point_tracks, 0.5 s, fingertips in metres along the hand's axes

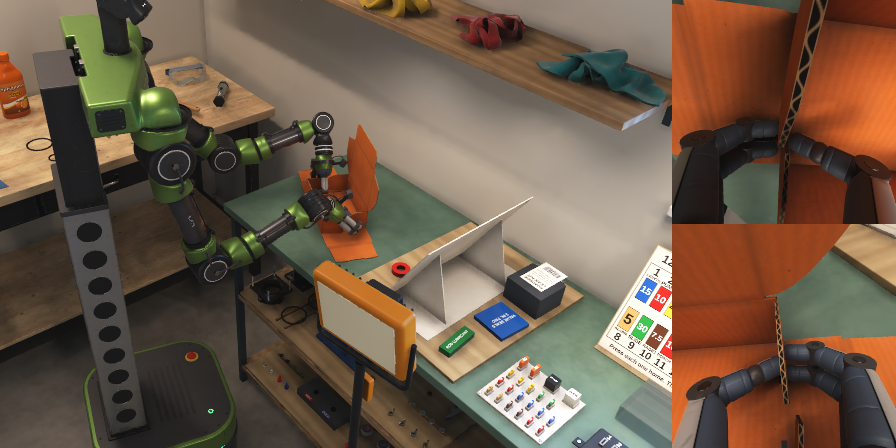R 69 5 2200, 69 45 57, 27 58 -77, 0, tips 0 -7 128, 12 7 130, -12 7 130. L -58 -105 2361, -14 81 56, 27 58 -77, 8, tips 0 13 128, 12 -13 129, -12 -12 129. Base. Camera 1315, 5 -81 -59
0: (330.7, 207.4, 2.132)
1: (355.9, 222.9, 2.208)
2: (357.8, 226.5, 2.193)
3 thumb: (0.000, -0.007, 0.128)
4 index: (0.012, 0.007, 0.130)
5 middle: (-0.012, 0.007, 0.130)
10: (322.6, 161.7, 2.293)
11: (318.9, 194.4, 2.350)
12: (316.8, 189.9, 2.372)
13 thumb: (0.000, 0.013, 0.128)
14 index: (0.012, -0.013, 0.129)
15 middle: (-0.012, -0.012, 0.129)
base: (0.000, 0.000, 0.000)

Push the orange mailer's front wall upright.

0: (328.5, 212.4, 2.140)
1: (355.2, 225.9, 2.215)
2: (357.0, 229.6, 2.199)
3 thumb: (0.000, 0.006, 0.118)
4 index: (0.012, -0.004, 0.123)
5 middle: (-0.012, -0.004, 0.123)
10: (320.2, 153.0, 2.270)
11: (320.6, 187.0, 2.326)
12: (317.6, 180.4, 2.357)
13 thumb: (0.000, 0.020, 0.129)
14 index: (0.012, -0.018, 0.131)
15 middle: (-0.012, -0.019, 0.130)
